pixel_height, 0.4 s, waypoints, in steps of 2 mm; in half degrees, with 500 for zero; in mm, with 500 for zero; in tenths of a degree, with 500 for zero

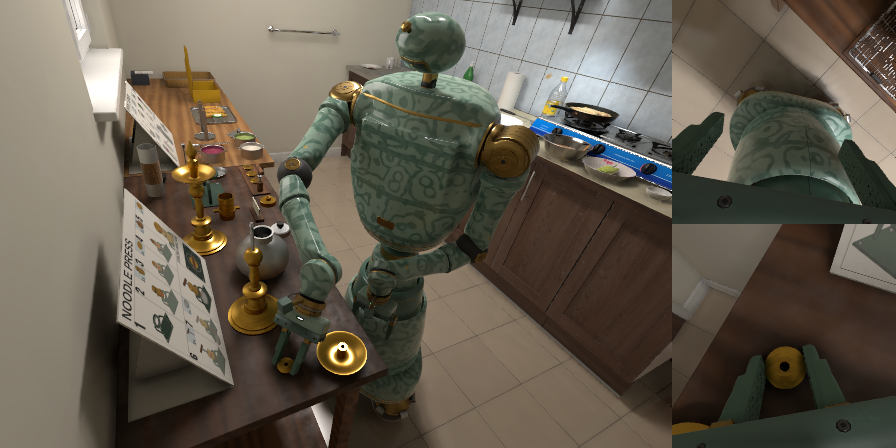R -45 683 460, -30 78 -55, -88 -1 47, 37. L 189 848 719, 0 100 0, -79 0 61, 110. Base. Camera 1501, 5 56 83, 100 -9 0

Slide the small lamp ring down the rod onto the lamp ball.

R285358416500501500489 L370324326 B500500500
